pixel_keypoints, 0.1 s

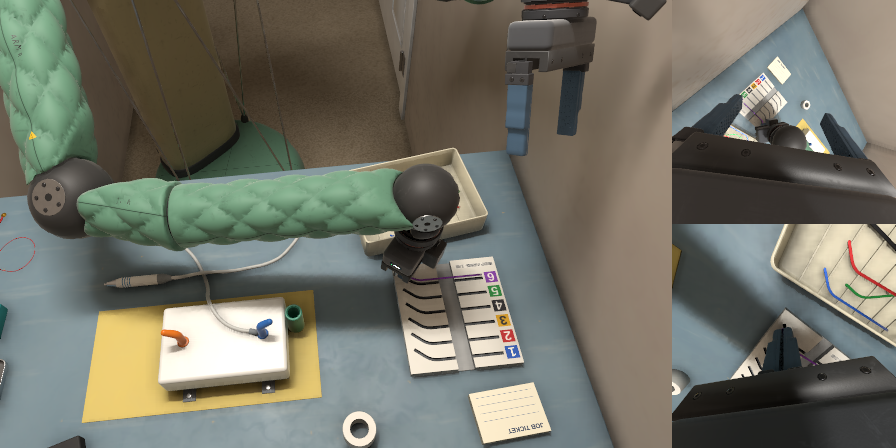R 115 78 865, 0 54 84, 55 -70 45, 2. L 235 -102 596, 5 93 36, -72 29 -64, 110. Camera 812, -3 -54 -84

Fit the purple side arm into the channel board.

R579511500567575502572563499 L716195500
